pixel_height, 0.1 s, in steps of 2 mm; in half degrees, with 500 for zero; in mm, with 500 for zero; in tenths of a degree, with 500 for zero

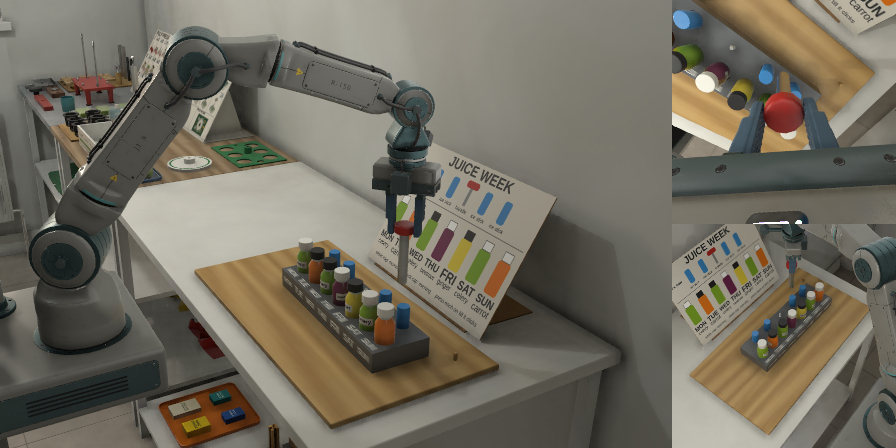R 125 511 1211, 1 100 0, 93 -1 -36, 37. Base. Camera 1576, 0 38 92, 100 -1 0

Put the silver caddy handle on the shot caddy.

R393220536500481500490
